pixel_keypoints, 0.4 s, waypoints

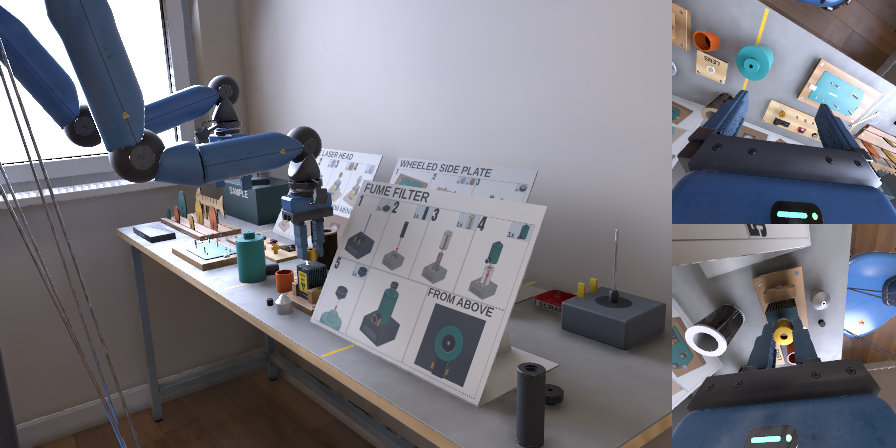R -54 58 1233, 6 97 22, -84 17 -51, 27. L -256 -100 1454, 5 97 23, -76 -11 65, 94. Base. Camera 1208, -5 -97 -23

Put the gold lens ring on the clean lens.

R470459501481539498467545503 L392366500
